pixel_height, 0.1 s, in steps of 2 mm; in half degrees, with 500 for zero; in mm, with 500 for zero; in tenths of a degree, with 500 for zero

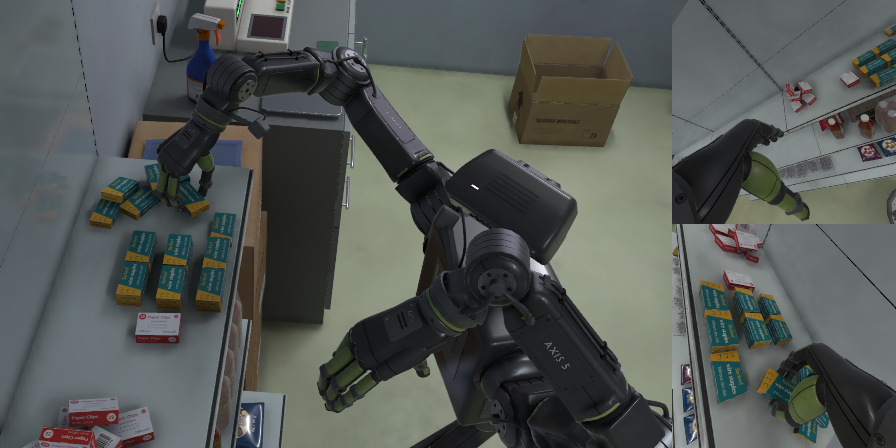R -175 1019 1037, 1 100 -1, -77 0 -64, 33, tips 15 22 124, 24 70 125, 7 70 125, -10 40 62, -21 39 56. L 111 832 561, 0 100 0, 98 0 22, 96, tips 15 12 123, 21 -106 124, 4 -106 125, -13 -107 122, -28 -104 102. Base. Camera 2302, 5 72 70, 100 -8 0

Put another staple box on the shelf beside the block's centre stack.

R188197644500518501485t501510498i500494499m500494498r500500497l500500498 L375375735500500500500
